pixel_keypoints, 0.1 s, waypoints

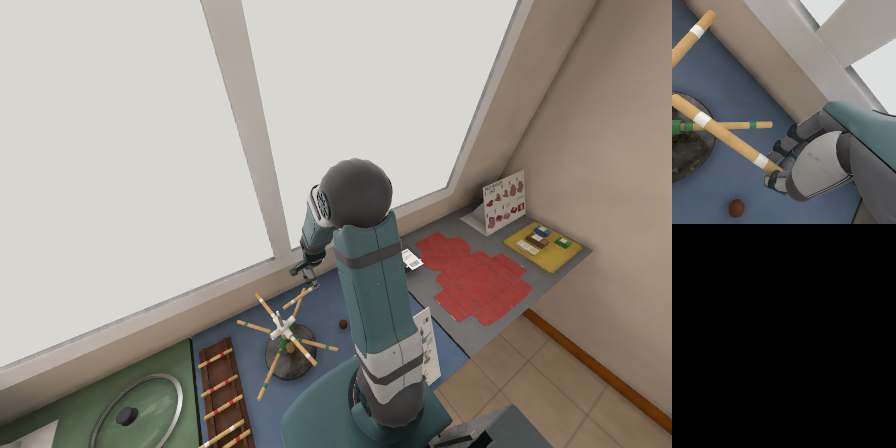R -78 218 805, 25 90 36, -49 -20 85, 7, tips 15 35 124, 24 56 126, 6 57 125. Base. Camera 966, 0 -74 -67

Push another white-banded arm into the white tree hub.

R474553514487593525484590513t502512496i498493497m499494497
